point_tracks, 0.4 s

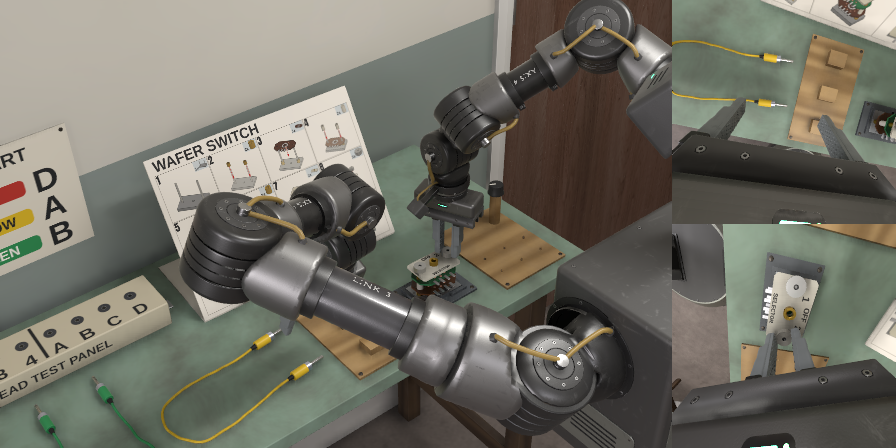R 197 41 1647, 6 80 60, -87 -26 43, 21. L -33 137 1472, -20 55 81, 79 -40 46, 100. Base. Camera 1120, -6 -80 -60
0: (447.7, 190.5, 1.575)
1: (457.4, 249.4, 1.638)
2: (436.2, 243.2, 1.656)
10: (328.7, 271.6, 1.375)
11: (344.0, 293.5, 1.500)
12: (282.7, 327.0, 1.445)
base: (0.000, 0.000, 0.000)

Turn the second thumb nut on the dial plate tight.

0: (448.5, 190.8, 1.575)
1: (452.3, 252.2, 1.633)
2: (442.6, 240.7, 1.660)
10: (328.8, 271.6, 1.375)
11: (344.1, 293.6, 1.500)
12: (282.8, 327.0, 1.445)
